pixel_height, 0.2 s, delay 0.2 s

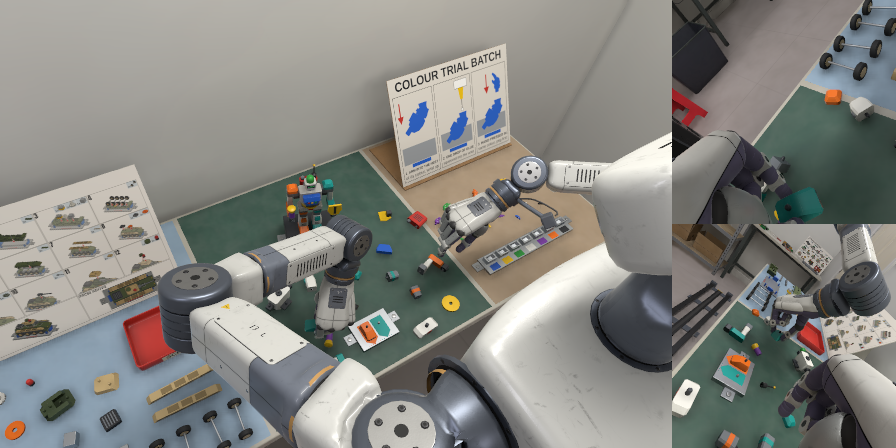R 294 808 568, -24 97 -11, -87 -26 -41, 23, tips 15 20 124, 15 73 126, 7 43 74, -10 40 66, -21 39 60. L 7 885 424, -19 97 15, -3 -15 99, 7, tips 15 -33 124, 15 -65 125, 6 -45 63, -10 -43 56, -22 -42 51. Base. Camera 960, 4 79 61, 100 -5 0

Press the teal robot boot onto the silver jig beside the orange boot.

R450249152500500500499t500499500i500500499m500500499r500500500l500500500 L328319077500465499493t502483494i503517494m500500500r500500500l501501500 B500500500
